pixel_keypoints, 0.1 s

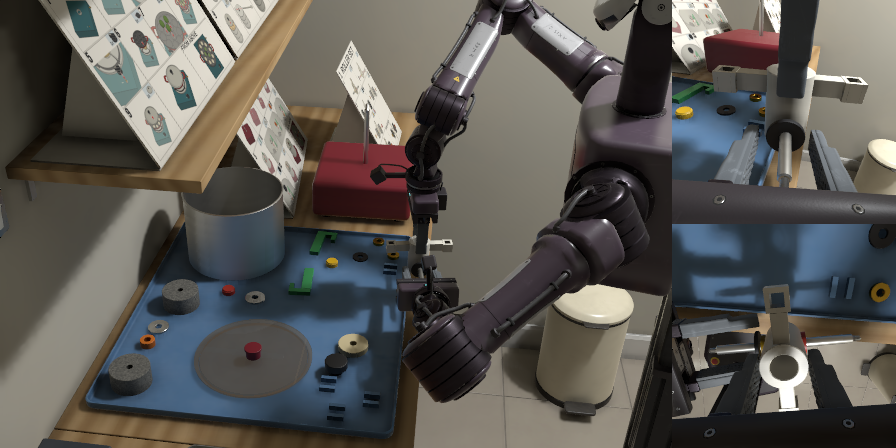R 165 33 1615, 0 85 52, -3 -52 85, 41. L 164 96 1612, -5 -36 93, 100 -1 5, 44. Base. Camera 1008, 1 -85 -52

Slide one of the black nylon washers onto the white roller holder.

R585443500584533502580512497 L591612500 B500500500
